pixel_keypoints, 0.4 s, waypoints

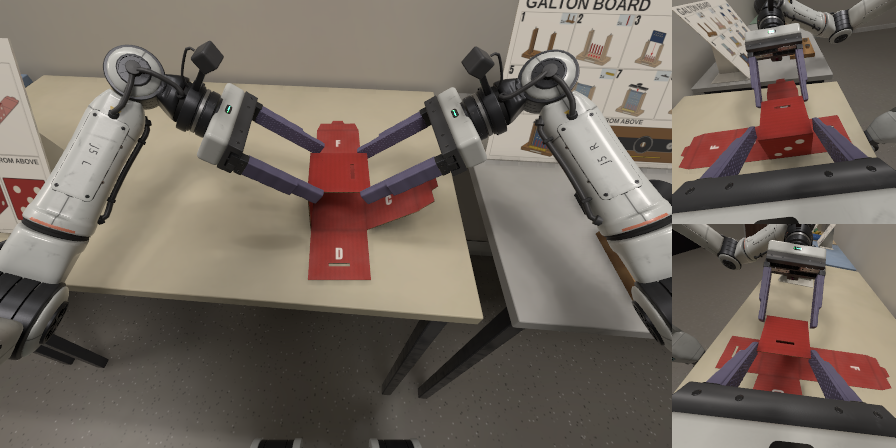R 53 -86 501, -82 36 45, 0 -78 62, 94. L -35 -90 496, 82 35 46, 1 79 -62, 104. Base. Head 0 52. Camera 435, 0 -62 -78

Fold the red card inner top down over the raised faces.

R601368500533457504529390498 L420366510487459507489384507 B500500500 E500500
